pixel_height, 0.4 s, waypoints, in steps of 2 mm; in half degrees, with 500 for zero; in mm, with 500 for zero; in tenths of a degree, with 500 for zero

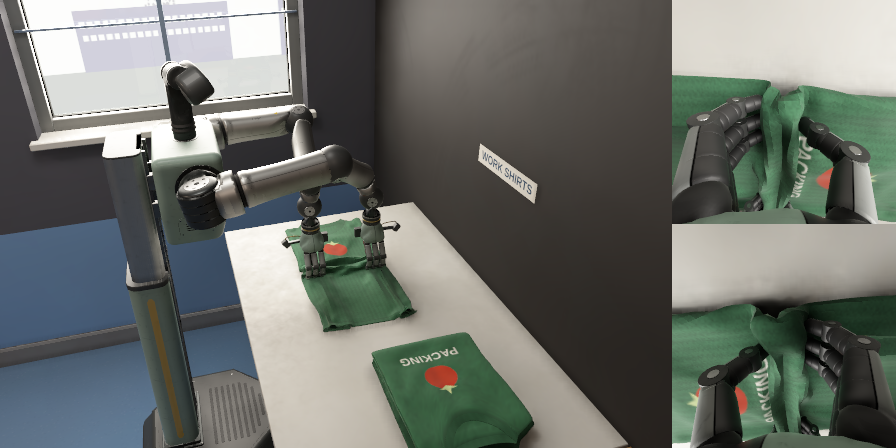R 93 1054 1608, 0 100 -1, 26 -1 -97, 36, tips 0 -23 142, 23 31 145, 0 31 146, -23 31 146. L -102 1054 1562, 0 100 0, -25 0 97, 37, tips 0 24 142, 23 -31 145, 0 -30 145, -23 -30 145. Base. Camera 1874, -1 49 87, 100 2 0

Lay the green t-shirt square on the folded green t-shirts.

R370259409501500501513t500487504i500504501m500504501r500504501 L312268409501500500512t500512503i500496502m500496502r500495502 B500500500
